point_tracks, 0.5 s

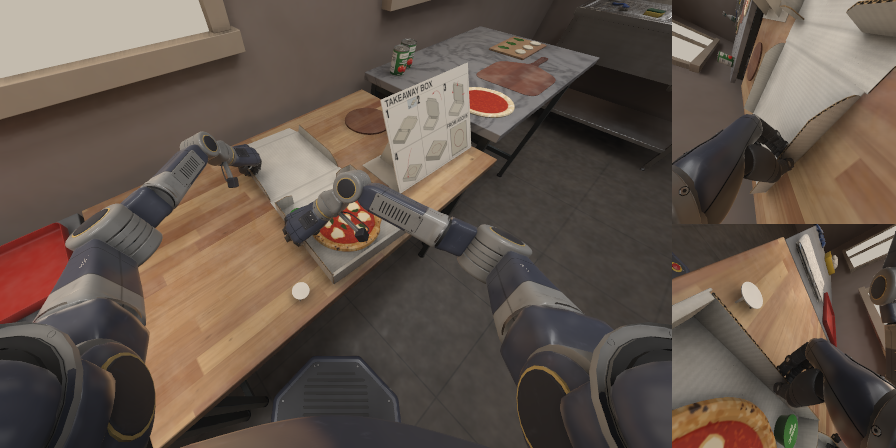R -99 39 664, -25 26 93, -80 49 -35, 0, tips 16 38 125, 25 50 125, 4 51 125, -13 51 122, -27 49 109. L -299 -181 836, -25 26 93, -80 48 -35, 0, tips 15 -40 124, 21 -52 125, 5 -52 125, -12 -52 122, -28 -50 110. Base. Head 0 54. Camera 603, 0 -59 -81
0: (305.5, 226.5, 0.552)
1: (302.6, 235.2, 0.668)
2: (296.5, 238.8, 0.661)
3: (0.016, 0.038, 0.125)
4: (0.025, 0.050, 0.125)
5: (0.004, 0.051, 0.125)
6: (-0.013, 0.051, 0.122)
7: (-0.027, 0.049, 0.109)
10: (247.0, 153.6, 0.724)
11: (247.5, 172.9, 0.832)
12: (252.7, 170.5, 0.839)
13: (0.015, -0.040, 0.124)
14: (0.021, -0.052, 0.125)
15: (0.005, -0.052, 0.125)
16: (-0.012, -0.052, 0.122)
17: (-0.028, -0.050, 0.110)
base: (0.000, 0.000, 0.000)
head: (0.001, 0.941)

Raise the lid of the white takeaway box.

0: (305.7, 226.7, 0.552)
1: (302.9, 235.3, 0.668)
2: (296.7, 239.0, 0.661)
3: (0.019, 0.067, 0.111)
4: (0.020, 0.036, 0.118)
5: (0.005, 0.044, 0.121)
6: (-0.012, 0.048, 0.120)
10: (246.9, 152.1, 0.715)
11: (247.1, 170.9, 0.824)
12: (252.4, 168.6, 0.831)
13: (0.018, -0.067, 0.112)
14: (0.020, -0.039, 0.119)
15: (0.005, -0.044, 0.121)
16: (-0.012, -0.047, 0.120)
